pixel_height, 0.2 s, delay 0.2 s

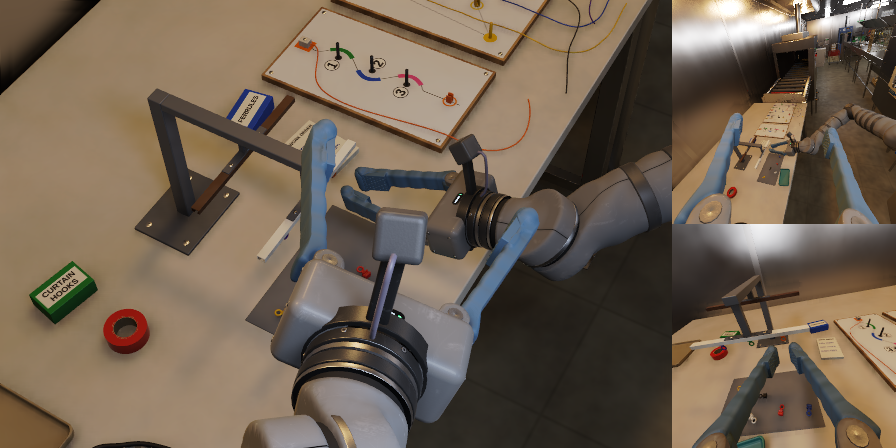R -20 1007 821, -82 26 50, 52 0 85, 17. L 27 538 437, 23 24 94, 90 31 -30, 124. Camera 1142, -4 79 61, 100 5 0

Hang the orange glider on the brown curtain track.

R344181133500500500500
